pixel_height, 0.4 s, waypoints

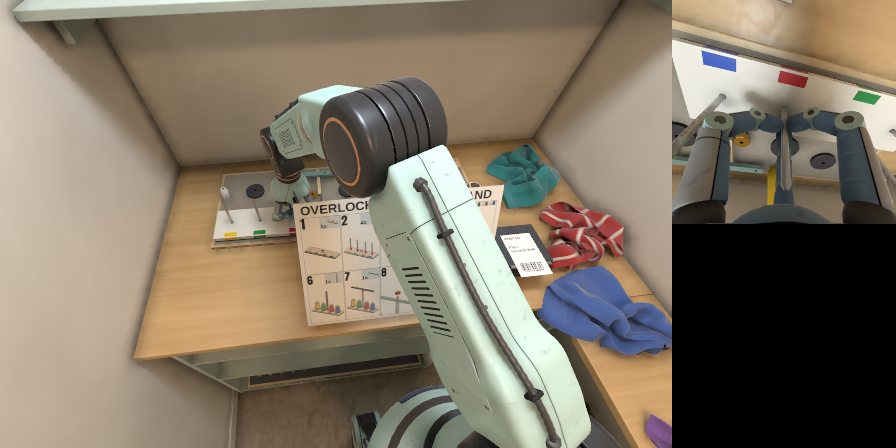R -116 650 511, -4 100 6, -98 -5 18, 5, tips 0 -11 131, 10 6 131, -8 5 132. Base. Camera 707, 0 81 59, 100 0 0

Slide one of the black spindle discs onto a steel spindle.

R290193130500500500517t500492502i506504502m491505500 B500500500
